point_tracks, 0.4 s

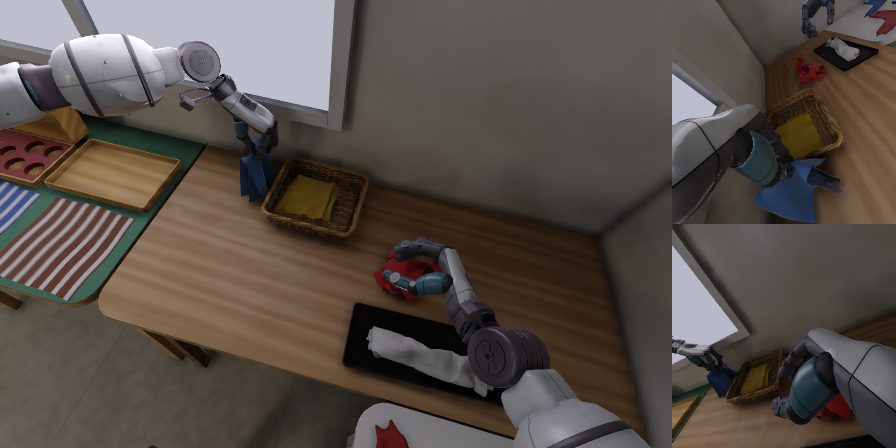R 124 80 662, -78 -7 62, 49 -69 53, 37, tips 21 29 153, 30 87 154, 6 86 154. L -207 -192 883, -9 57 81, -99 -14 -1, 0, tips 20 -44 154, 30 -62 155, 6 -61 154. Base. Camera 777, 7 -58 -81
0: (456.6, 272.5, 0.588)
1: (390.9, 273.5, 0.647)
2: (401.9, 252.1, 0.678)
3: (0.021, 0.029, 0.153)
4: (0.030, 0.087, 0.154)
5: (0.006, 0.086, 0.154)
10: (253.0, 113.9, 0.786)
11: (254.5, 151.1, 0.883)
12: (261.9, 152.1, 0.883)
13: (0.020, -0.044, 0.154)
14: (0.030, -0.062, 0.155)
15: (0.006, -0.061, 0.154)
base: (0.000, 0.000, 0.000)

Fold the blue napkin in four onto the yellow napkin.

3: (0.022, 0.029, 0.153)
5: (0.006, 0.087, 0.154)
10: (268.6, 123.0, 0.791)
11: (266.1, 158.3, 0.889)
12: (273.4, 159.7, 0.889)
13: (0.023, -0.063, 0.148)
14: (0.029, -0.052, 0.151)
15: (0.006, -0.057, 0.152)
